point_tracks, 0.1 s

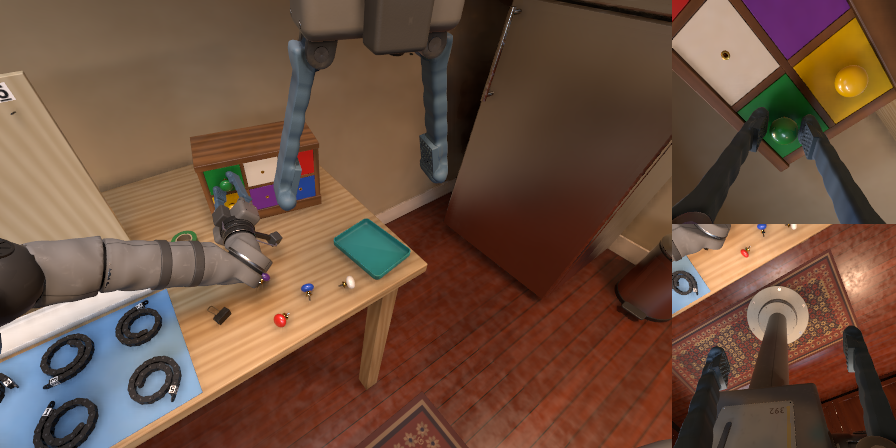R 24 -42 293, 0 71 70, 96 -19 19, 124. L -259 -91 779, -36 -66 66, -70 66 28, 34. Camera 1430, 0 -71 -70
0: (372.7, 22.8, 0.209)
1: (281.4, 189.9, 0.279)
2: (435.0, 164.1, 0.307)
10: (233.7, 217.5, 0.700)
11: (218.8, 192.6, 0.787)
12: (232.6, 176.7, 0.772)

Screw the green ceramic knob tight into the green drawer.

0: (372.5, 22.8, 0.209)
1: (281.3, 189.8, 0.279)
2: (434.9, 164.1, 0.307)
10: (233.8, 217.7, 0.700)
11: (224.6, 194.2, 0.795)
12: (226.6, 175.3, 0.763)
